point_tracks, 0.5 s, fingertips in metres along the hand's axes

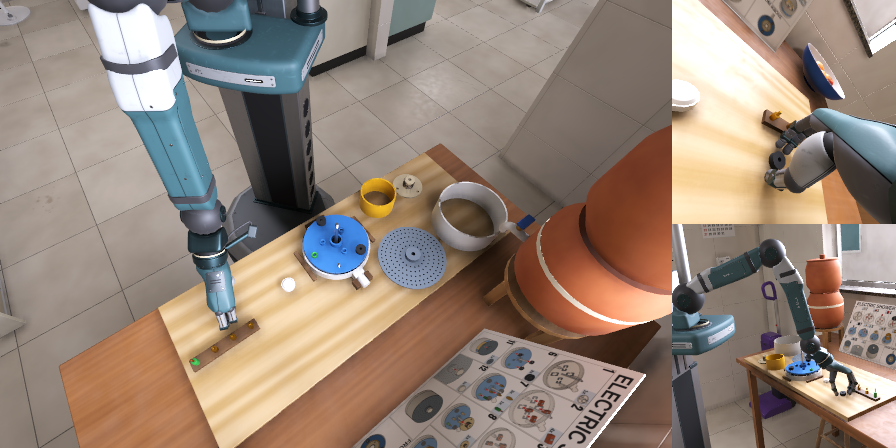R -239 186 717, -14 54 83, 20 84 -51, 34, tips 15 22 124, 23 71 126, 7 71 125. Base. Camera 748, 2 -52 -86
0: (219.7, 286.2, 0.617)
1: (227.7, 294.6, 0.730)
2: (228.5, 318.2, 0.703)
3 thumb: (0.015, 0.022, 0.124)
4 index: (0.023, 0.071, 0.126)
5 middle: (0.007, 0.071, 0.125)
base: (0.000, 0.000, 0.000)

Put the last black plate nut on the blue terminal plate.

0: (219.8, 286.3, 0.618)
1: (227.9, 297.7, 0.728)
2: (228.5, 314.6, 0.708)
3 thumb: (0.015, 0.029, 0.124)
4 index: (0.023, 0.063, 0.126)
5 middle: (0.007, 0.062, 0.125)
